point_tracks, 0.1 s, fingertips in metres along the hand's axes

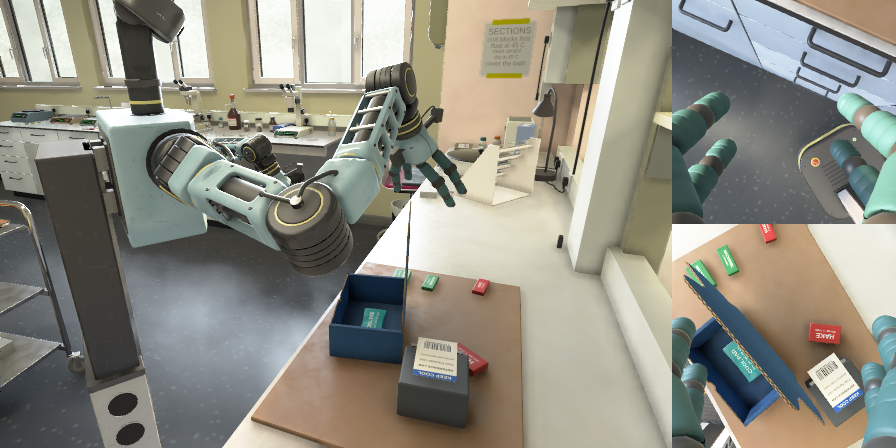R 179 -72 813, 40 69 60, 62 27 -73, 112, tips 19 -66 131, 19 66 131, -19 66 131, -19 -66 131. L -121 -36 1262, 48 81 33, 3 36 -93, 69, tips 19 43 131, 19 -43 131, -19 -43 131, -19 43 131. Base. Camera 608, -1 -93 -36
0: (408.2, 135.9, 0.741)
1: (401.3, 179.3, 0.861)
2: (454.3, 193.5, 0.765)
3 thumb: (0.019, -0.066, 0.131)
4 index: (0.019, 0.066, 0.131)
5 middle: (-0.019, 0.066, 0.131)
6 ring: (-0.019, -0.066, 0.131)
10: (274.2, 177.6, 1.223)
11: (294.2, 216.2, 1.220)
12: (296.0, 206.4, 1.304)
13 thumb: (0.019, 0.043, 0.131)
14 index: (0.019, -0.043, 0.131)
15 middle: (-0.019, -0.043, 0.131)
16 ring: (-0.019, 0.043, 0.131)
base: (0.000, 0.000, 0.000)

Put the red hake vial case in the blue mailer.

0: (408.2, 136.2, 0.741)
1: (401.3, 179.5, 0.862)
2: (454.3, 193.7, 0.765)
10: (274.2, 177.6, 1.223)
11: (294.2, 216.2, 1.221)
12: (296.0, 206.4, 1.305)
base: (0.000, 0.000, -0.001)
